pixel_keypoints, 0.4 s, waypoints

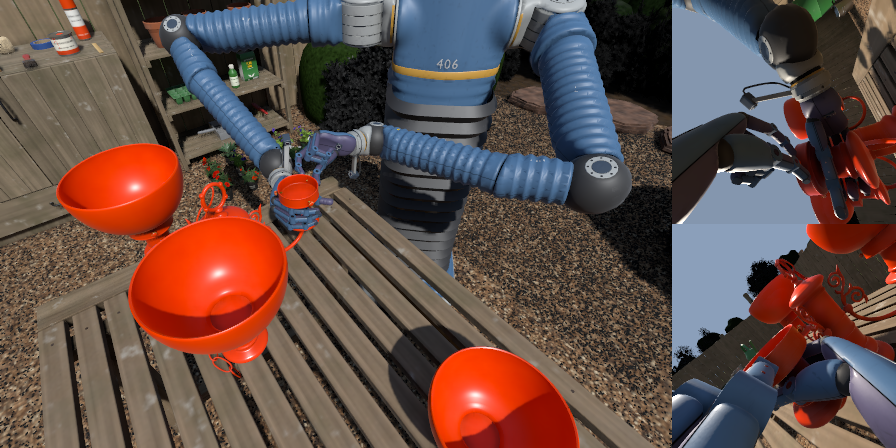R -42 -30 736, 83 38 -42, -56 58 -59, 24, tips 20 7 146, 23 51 141, 6 43 138, -10 55 136. L -55 -113 749, -30 71 -64, 88 46 9, 9, tips 23 -22 145, 23 -61 142, 5 -31 67, -8 -29 61. Camera 651, -3 -71 -70

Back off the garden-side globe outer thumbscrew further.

R440451500484473494476484507t503515501i497486494m500500500r499497500 L490385511477421492467424513t500501500m500500501
